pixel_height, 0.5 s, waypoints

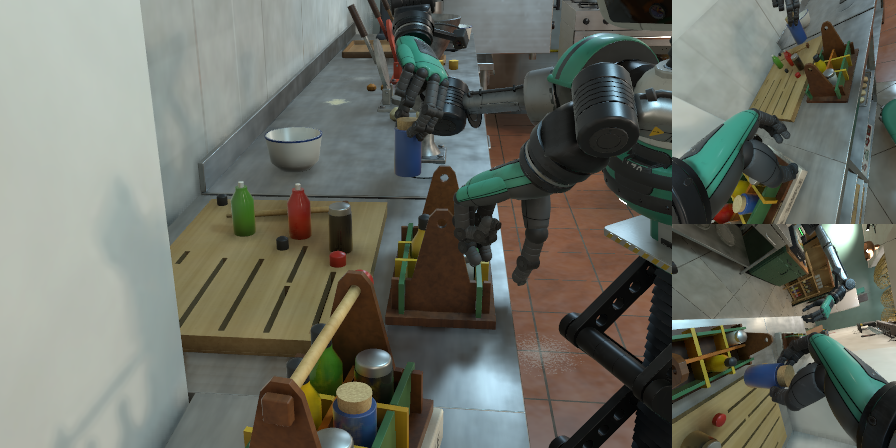R 103 286 1123, -37 90 -23, 42 -5 -90, 35, tips 16 20 124, 23 70 125, 6 70 125, -10 43 55, -22 42 51. L 164 336 734, -4 100 6, 59 8 -80, 40, tips 15 -19 124, 24 -75 126, 7 -75 125, -10 -41 66, -21 -39 59. Base. Camera 549, -1 36 93, 100 3 0

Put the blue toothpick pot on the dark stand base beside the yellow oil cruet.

R460181181500480499485t500520496i500490498m500492497r500500500l501500500 L499261213500500500501t500500500i500500500m500500500l500500500 B500500500
